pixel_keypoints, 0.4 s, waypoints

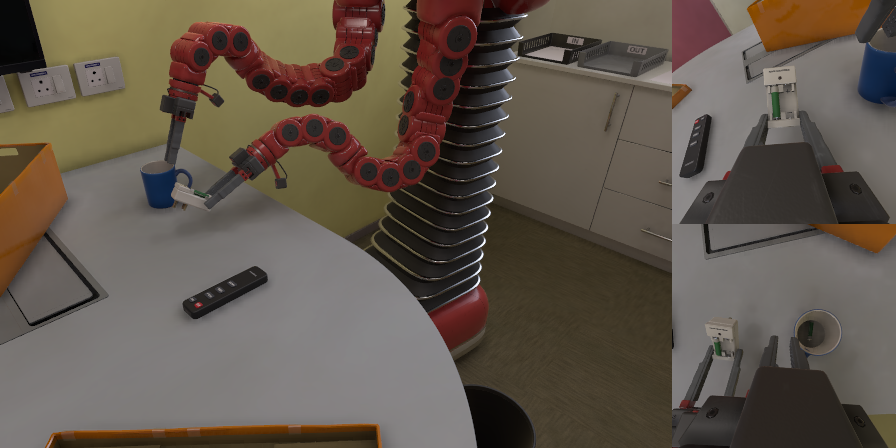R -379 -152 1141, -26 95 19, -52 -30 80, 17. L -282 -52 1096, -72 67 -20, -45 -23 86, 43. Camera 1344, 0 -86 -52

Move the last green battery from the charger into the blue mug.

R368337457367421449363419452 L413412500369460496374467504
